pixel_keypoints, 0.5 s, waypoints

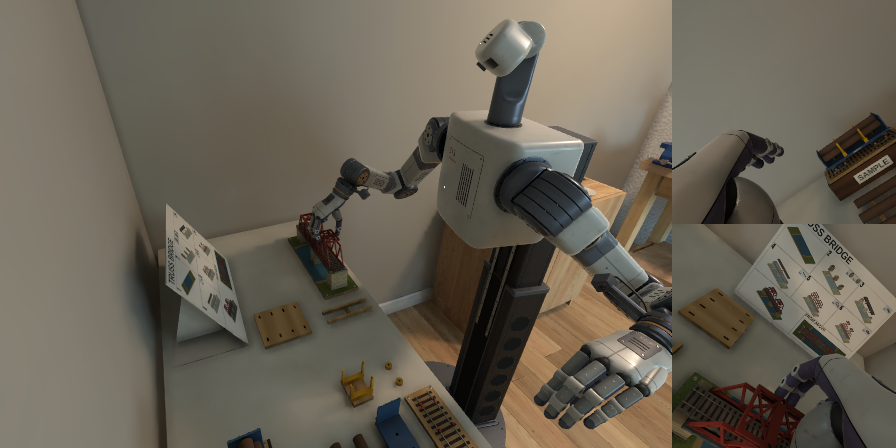R -31 35 1151, 0 86 51, -91 21 -35, 50, tips 15 9 125, 24 75 126, 6 74 125, -10 42 56, -22 42 51. L 309 243 480, -53 82 21, 74 33 59, 96, tips 15 12 123, 21 -106 124, 4 -106 125, -13 -107 122, -28 -104 102. Base. Camera 778, 1 -86 -51

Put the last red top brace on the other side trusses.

R489469504497515501482521505t501514499i499492499m500493498r500500500l500500500 L786666500 B500500500
